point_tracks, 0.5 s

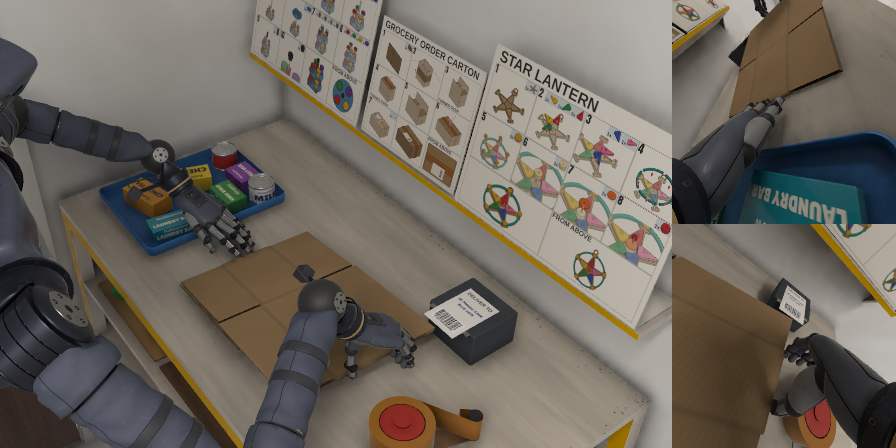R 65 233 1465, 0 79 62, 88 -29 37, 69, tips 11 5 124, 19 89 125, 4 89 125, -12 90 122, -28 91 108. L -275 52 1857, 8 81 58, -84 -26 47, 30, tips 56 -104 74, 27 -145 96, 3 -153 99, -18 -145 97, -39 -118 91. Base. Camera 1993, 0 -78 -62
0: (375.0, 309.3, 1.391)
1: (350.1, 370.2, 1.449)
2: (395.9, 351.6, 1.482)
3: (0.011, 0.005, 0.124)
4: (0.019, 0.089, 0.125)
5: (0.004, 0.089, 0.125)
6: (-0.012, 0.090, 0.122)
7: (-0.028, 0.091, 0.108)
10: (197.0, 201.4, 1.787)
11: (197.7, 244.3, 1.869)
12: (215.7, 250.6, 1.845)
13: (0.056, -0.104, 0.074)
14: (0.027, -0.145, 0.096)
15: (0.003, -0.153, 0.099)
16: (-0.018, -0.145, 0.097)
17: (-0.039, -0.118, 0.091)
base: (0.000, 0.000, 0.000)

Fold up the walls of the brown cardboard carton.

0: (347.6, 240.6, 1.393)
1: (322.8, 304.0, 1.450)
2: (369.8, 286.6, 1.484)
3: (0.024, 0.003, 0.125)
4: (0.023, 0.090, 0.125)
7: (-0.027, 0.092, 0.108)
10: (198.3, 203.5, 1.787)
11: (197.8, 245.9, 1.869)
12: (215.3, 252.7, 1.846)
14: (0.027, -0.143, 0.097)
15: (0.008, -0.155, 0.099)
16: (-0.018, -0.145, 0.098)
17: (-0.040, -0.123, 0.085)
